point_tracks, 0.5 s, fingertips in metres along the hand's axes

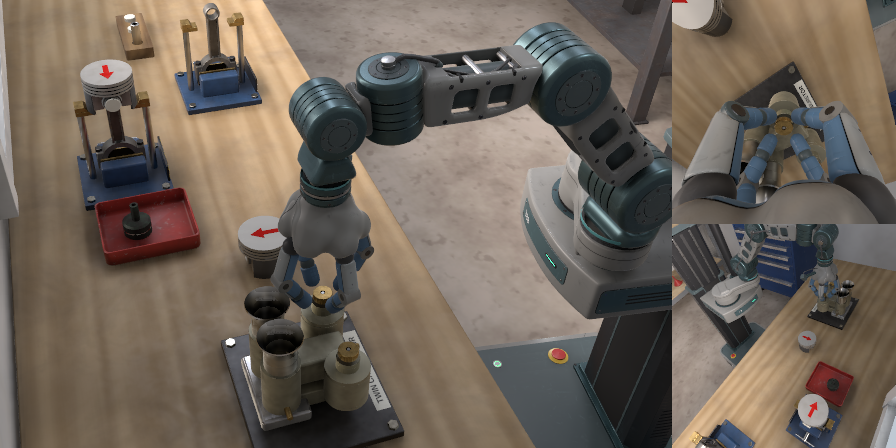R -17 84 1035, -3 76 65, 53 57 -63, 34, tips 0 -26 157, 27 0 157, 0 26 157, -27 0 158. Camera 875, 3 -76 -65
0: (323.7, 216.9, 0.957)
1: (311.3, 274.9, 1.052)
2: (332.7, 300.4, 1.018)
3 thumb: (0.000, -0.026, 0.157)
4 index: (0.027, 0.000, 0.157)
5 middle: (0.000, 0.026, 0.157)
6 ring: (-0.027, 0.000, 0.158)

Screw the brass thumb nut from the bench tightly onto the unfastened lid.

0: (323.2, 219.8, 0.960)
1: (301.4, 287.5, 1.041)
2: (342.3, 292.2, 1.036)
3 thumb: (0.000, -0.027, 0.157)
5 middle: (0.000, 0.027, 0.157)
